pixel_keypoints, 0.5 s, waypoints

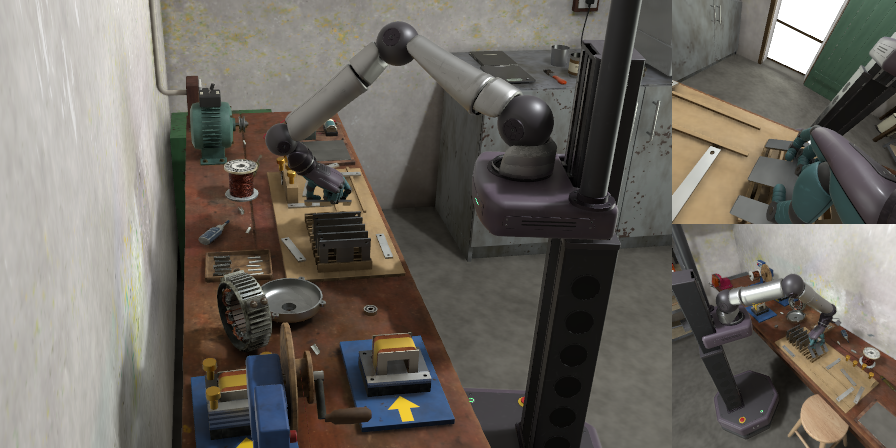R -20 -55 2096, -2 75 66, 100 0 4, 21, tips 17 22 107, 17 71 109, 6 44 67, -10 41 59, -22 41 54. Base. Camera 994, 2 -89 -46

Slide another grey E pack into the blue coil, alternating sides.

R496380462489438464500438463t501518493i503483492m500501499r500501499l500501499 B500500500
